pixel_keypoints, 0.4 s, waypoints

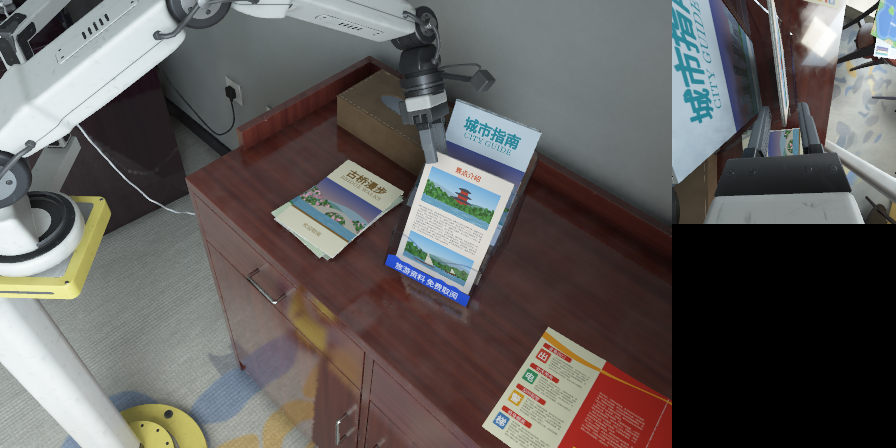R 157 -112 886, 22 94 24, -52 33 -79, 31. Camera 793, 0 -66 -76

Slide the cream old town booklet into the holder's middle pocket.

R585284501601395487597400515
